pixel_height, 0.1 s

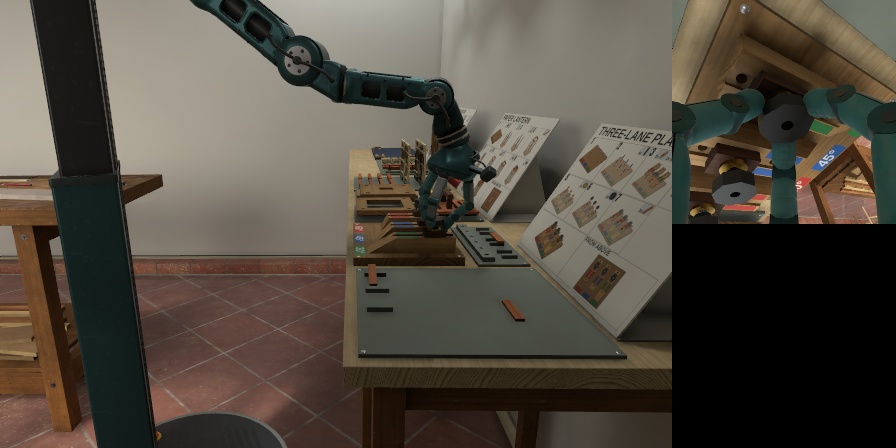R 198 244 912, -25 97 0, -97 -25 -2, 31, tips 0 -24 152, 21 12 152, -20 12 152. Base. Camera 321, 0 26 96, 100 1 0

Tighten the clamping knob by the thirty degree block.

R435218078500499500485t500505498i493495497m508495497 B500500500
